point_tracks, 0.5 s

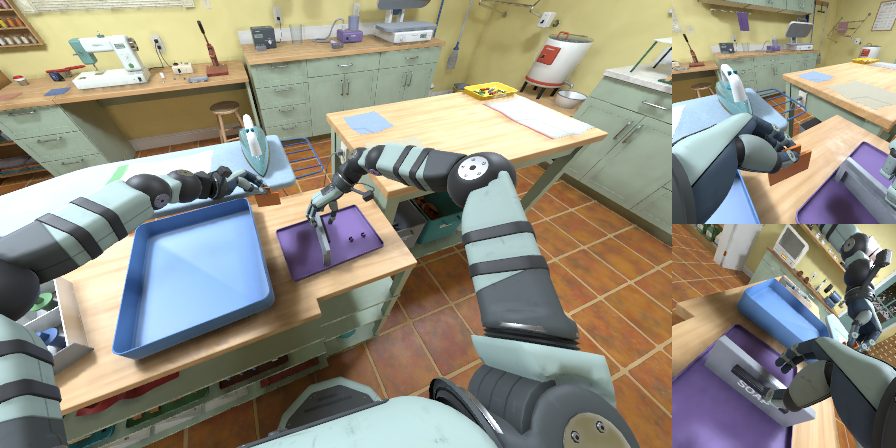R -39 -6 653, -8 78 62, -96 10 -25, 32, tips 12 17 105, 20 62 105, 5 61 105, -8 34 55. L -206 -96 640, 74 36 57, 15 74 -66, 0, tips 13 -35 104, 18 -48 105, 3 -48 104, -8 -34 56. Base. Head -14 49. Camera 1406, 0 -65 -76
0: (323.6, 184.3, 0.579)
1: (330.2, 220.0, 0.660)
2: (312.9, 221.8, 0.646)
3: (0.012, 0.017, 0.105)
4: (0.020, 0.062, 0.105)
5: (0.005, 0.061, 0.105)
6: (-0.008, 0.034, 0.055)
10: (219.6, 168.4, 0.571)
11: (262.8, 191.6, 0.633)
12: (263.2, 187.1, 0.646)
13: (0.013, -0.035, 0.104)
14: (0.018, -0.048, 0.105)
15: (0.003, -0.048, 0.104)
16: (-0.008, -0.034, 0.056)
base: (0.000, 0.000, 0.000)
head: (-0.244, 0.856)

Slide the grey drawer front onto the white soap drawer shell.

0: (323.3, 189.9, 0.589)
1: (329.7, 224.4, 0.670)
2: (312.6, 226.2, 0.657)
4: (0.020, 0.061, 0.105)
5: (0.005, 0.062, 0.105)
6: (-0.008, 0.034, 0.056)
10: (219.5, 168.3, 0.571)
11: (262.7, 191.6, 0.633)
12: (263.1, 187.0, 0.646)
13: (0.013, -0.045, 0.101)
14: (0.018, -0.042, 0.103)
15: (0.003, -0.045, 0.102)
head: (-0.242, 0.855)
